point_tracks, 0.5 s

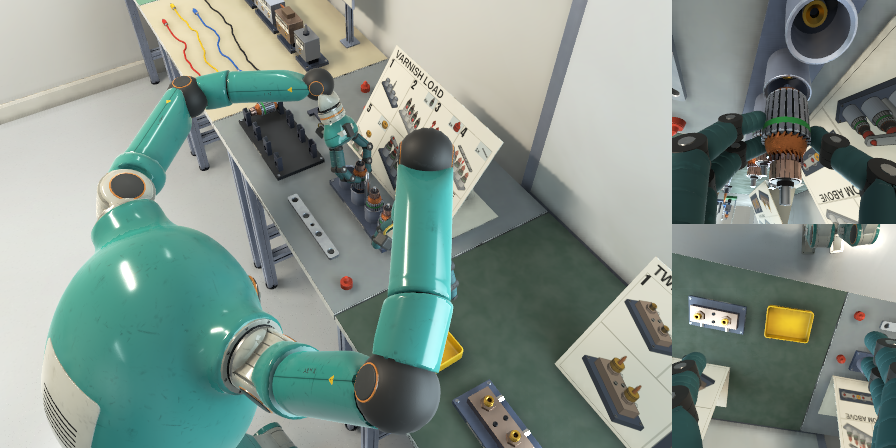R 125 62 965, 4 65 76, -68 -54 49, 126, tips 0 -75 146, 12 74 147, -12 74 147. L 56 -122 1459, 41 82 40, 70 -57 44, 30, tips 0 27 145, 12 -22 146, -12 -19 146. Base. Camera 1144, -4 -65 -76
0: (419.1, 212.5, 0.874)
1: (449.6, 289.6, 0.929)
2: (380.9, 236.8, 1.001)
3: (0.000, -0.075, 0.146)
4: (0.012, 0.074, 0.147)
5: (-0.012, 0.074, 0.147)
10: (338.0, 128.2, 1.411)
11: (365.5, 166.6, 1.470)
12: (351.3, 177.8, 1.448)
13: (0.000, 0.027, 0.145)
14: (0.012, -0.022, 0.146)
15: (-0.012, -0.019, 0.146)
base: (0.000, 0.000, 0.000)

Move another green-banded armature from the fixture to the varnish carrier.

0: (419.0, 212.6, 0.874)
1: (449.6, 289.7, 0.929)
2: (380.9, 236.9, 1.001)
10: (338.6, 136.3, 1.428)
11: (363.5, 175.5, 1.485)
12: (353.5, 183.4, 1.470)
13: (0.000, -0.002, 0.133)
14: (0.012, 0.001, 0.137)
15: (-0.012, 0.002, 0.137)
